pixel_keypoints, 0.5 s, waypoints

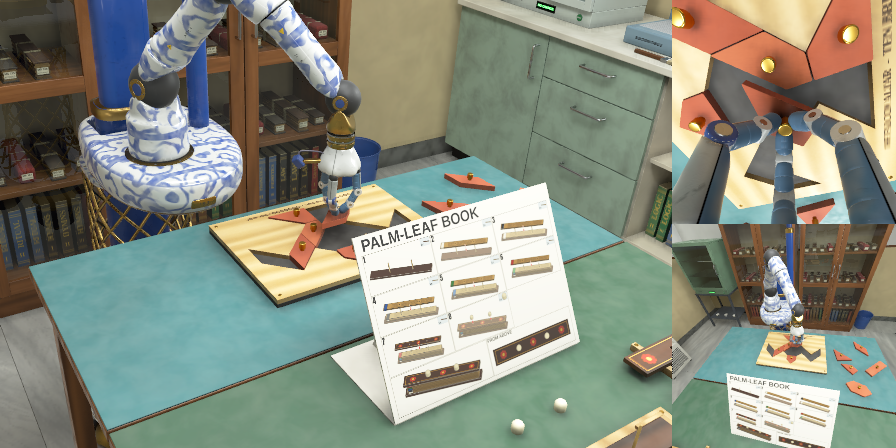R 2 -36 1631, -5 88 48, 31 -44 84, 8, tips 0 -12 146, 12 7 145, -9 6 146. Base. Camera 849, 4 -87 -50

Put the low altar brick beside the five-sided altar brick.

R503406504498484505502478502t500518490i478487485m522488484 B500500500
